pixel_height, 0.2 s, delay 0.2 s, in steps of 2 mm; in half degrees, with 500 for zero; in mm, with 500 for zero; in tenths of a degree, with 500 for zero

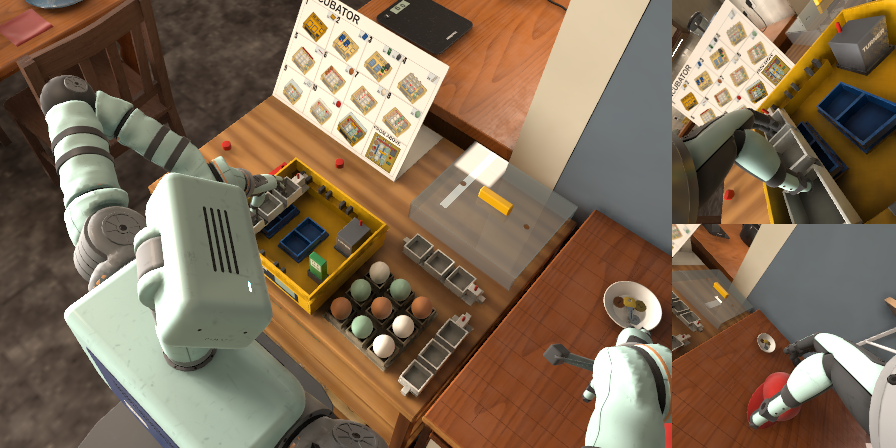R 359 768 275, 0 100 0, 67 0 74, 81, tips 13 -10 103, 18 89 104, 3 90 105. L -146 1085 754, 0 100 1, -67 1 -74, 70, tips 13 1 105, 18 -82 106, 3 -82 105. Base. Camera 1999, 0 84 55, 100 0 0

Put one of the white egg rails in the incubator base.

R607366616500500500500 L268204457500500500504t500502500i500497500m500497500 B500500500
